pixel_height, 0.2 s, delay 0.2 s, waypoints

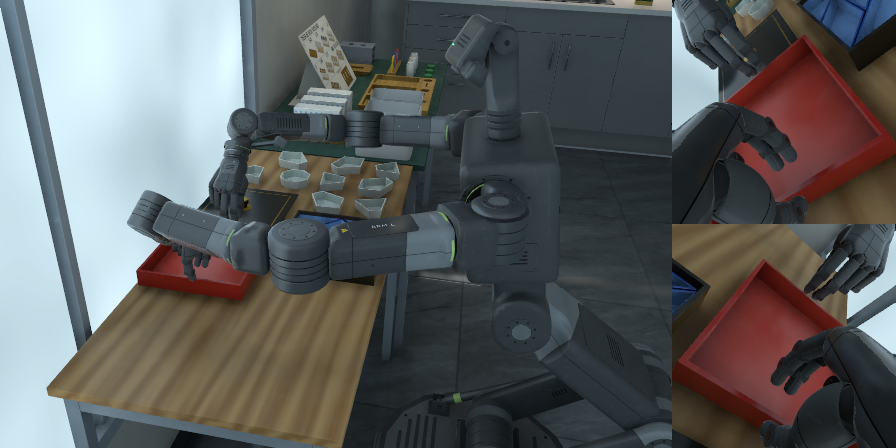R -222 726 1327, -2 100 -9, -21 -9 -97, 31, tips 15 24 125, 24 70 125, 6 70 125, -10 41 66, -21 39 60. L -271 725 1102, 2 100 9, -21 9 -97, 31, tips 15 -24 124, 24 -70 125, 6 -70 125, -10 -41 66, -21 -40 59. Base. Camera 797, 1 49 87, 100 -2 0

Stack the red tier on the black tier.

R234218065500500500493t500506500i500495500m500495500r500500500l500500500 L196270065500500499494t500496500i500505500m500505500r500500499l499500500 B500500500
